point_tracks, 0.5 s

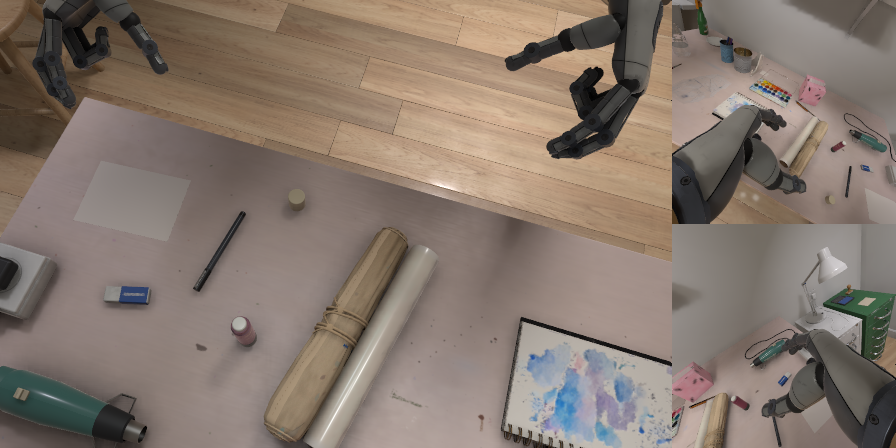R -247 -161 606, 35 92 18, -90 39 -20, 88, tips 15 -5 124, 23 96 126, 6 99 125, -10 40 66, -21 39 60. L 211 -125 567, -77 43 47, -36 -90 23, 87, tips 15 5 124, 23 -96 126, 6 -99 125, -10 -40 67, -22 -39 60. Camera 1511, 2 -40 -92
0: (62.6, -31.4, 0.585)
1: (157.9, 61.4, 0.617)
2: (62.0, 94.0, 0.595)
3: (0.015, -0.005, 0.124)
4: (0.023, 0.096, 0.126)
5: (0.006, 0.099, 0.125)
6: (-0.010, 0.040, 0.066)
7: (-0.021, 0.039, 0.060)
10: (661.6, 34.0, 0.511)
11: (516.7, 58.8, 0.580)
12: (562.9, 147.7, 0.555)
13: (0.015, 0.005, 0.124)
14: (0.023, -0.096, 0.126)
15: (0.006, -0.099, 0.125)
16: (-0.010, -0.040, 0.067)
17: (-0.022, -0.039, 0.060)

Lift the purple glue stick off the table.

0: (83.4, 51.2, 0.588)
1: (170.5, 138.7, 0.627)
2: (106.6, 168.2, 0.609)
3: (0.015, 0.010, 0.124)
4: (0.024, 0.081, 0.125)
5: (0.006, 0.081, 0.125)
10: (552.7, 59.8, 0.557)
11: (439.7, 93.2, 0.631)
12: (465.6, 151.2, 0.609)
13: (0.015, -0.011, 0.124)
14: (0.024, -0.081, 0.125)
15: (0.006, -0.083, 0.125)
16: (-0.010, -0.040, 0.066)
17: (-0.021, -0.039, 0.060)
